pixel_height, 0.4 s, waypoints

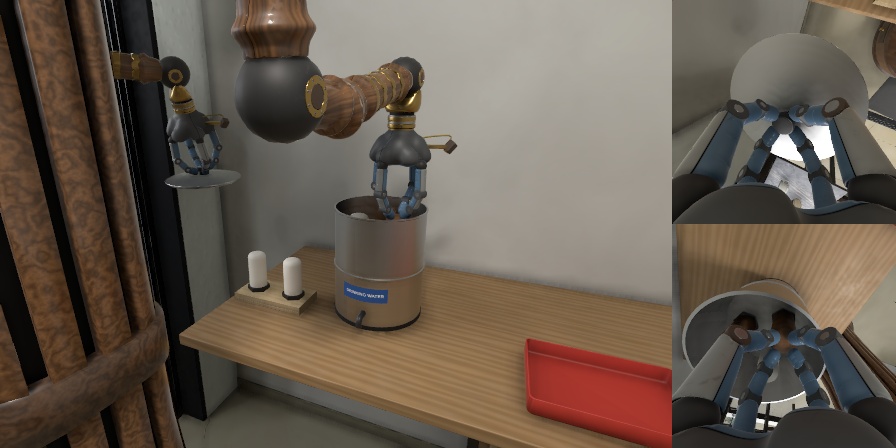R 139 239 838, 0 100 0, -73 0 -69, 23, tips 0 -22 179, 21 1 179, 0 21 179, -23 1 179. L -414 198 1173, 6 94 32, 61 23 -76, 27, tips 0 24 176, 23 0 176, 0 -23 176, -24 0 176. Camera 518, 0 31 95, 100 0 0

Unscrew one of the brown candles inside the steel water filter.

R396206285500517501499t500500500i499493499m501499500r505498498 L202166321500500500485t500477485i464495475m503535476r537500473
